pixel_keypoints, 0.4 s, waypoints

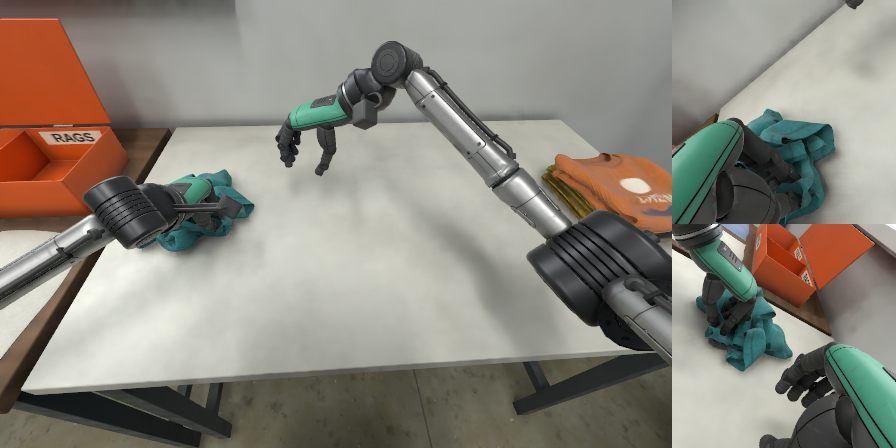R -57 -110 520, -19 63 75, -95 -32 3, 41, tips 15 19 125, 21 75 125, 4 76 126, -13 76 121, -28 78 109. L -231 -5 537, -4 50 86, 9 86 -50, 0, tips 15 -37 125, 24 -51 126, 4 -52 125, -12 -47 122, -28 -49 109. Base. Head -4 36. Camera 422, 1 -67 -74

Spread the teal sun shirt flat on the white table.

R477316501485418500451400501t500500500i500500500m500500500r500500500l500500500 L344422464373493471374480471t503476490i496513495m500506497r500501500l500500500 B500500500
